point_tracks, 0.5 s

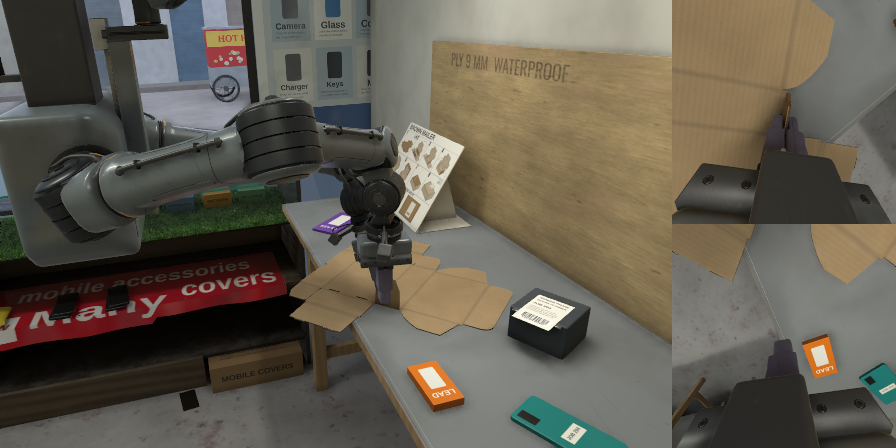R 93 137 990, 4 93 37, 99 -8 9, 0. L 110 142 1199, 27 96 8, -52 22 -82, 6. Base. Camera 637, -3 -93 -37
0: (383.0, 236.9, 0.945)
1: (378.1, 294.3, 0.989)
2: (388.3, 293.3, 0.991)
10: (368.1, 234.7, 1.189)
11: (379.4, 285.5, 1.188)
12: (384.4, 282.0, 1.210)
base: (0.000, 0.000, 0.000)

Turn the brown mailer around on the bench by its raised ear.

0: (382.9, 237.0, 0.945)
1: (378.0, 294.3, 0.989)
2: (388.2, 293.3, 0.991)
10: (384.9, 237.5, 1.186)
11: (404.7, 285.6, 1.185)
12: (403.9, 283.7, 1.205)
